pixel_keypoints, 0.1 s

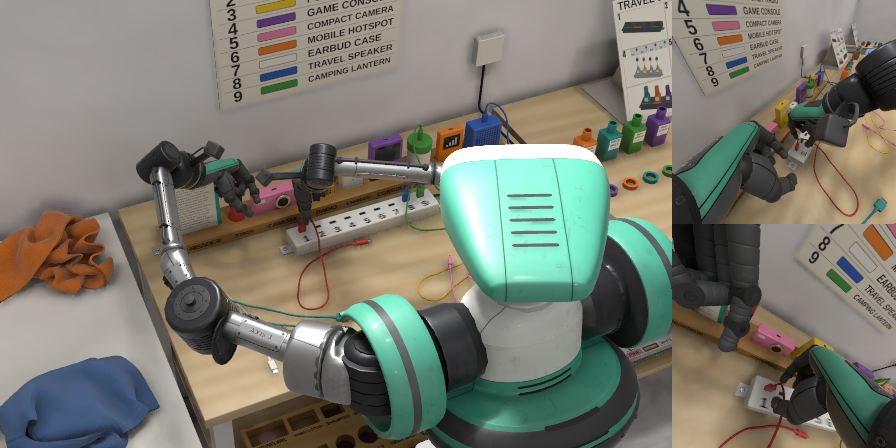R -65 -22 1856, -1 76 65, -22 -64 74, 12, tips 15 28 124, 15 66 125, 6 43 73, -10 40 65, -22 40 58. L -159 -37 1754, 54 72 44, -27 65 -71, 13, tips 15 -27 124, 15 -67 126, 6 -44 74, -10 -40 66, -22 -39 60. Base. Camera 1324, 1 -74 -67

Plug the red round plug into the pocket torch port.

R478404483480484484477471482t500500500i500500500m500500501r500500501l500499501 L377398500413476501418462499t500500500i500501500m500500500r500500500l500500500
